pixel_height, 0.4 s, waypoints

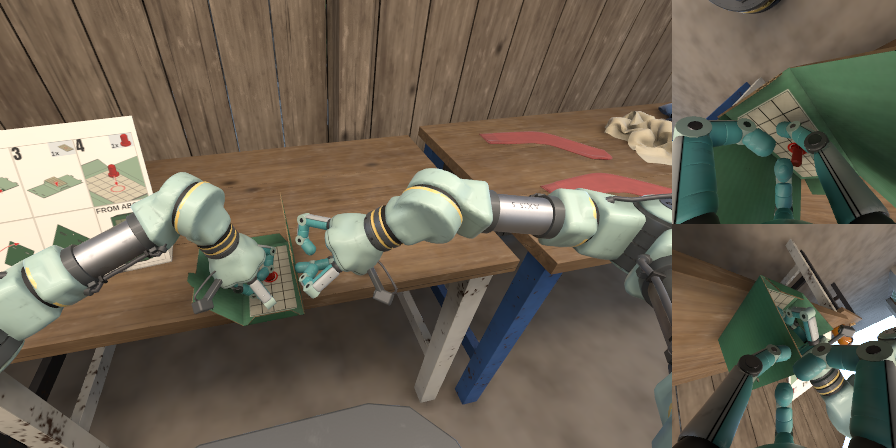R -56 399 365, -75 64 16, -65 -66 -37, 10, tips 0 1 146, 16 10 108, -16 10 108. L -137 497 388, 27 96 12, -95 28 -12, 10, tips 0 -2 146, 16 -9 109, -16 -10 109. Base. Camera 514, 0 64 77, 100 0 0

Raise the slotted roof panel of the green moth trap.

R293267114500500500501t500500501i500500500m500500500 L263293013500500500505t500509505i500500500m500500501 B500500500
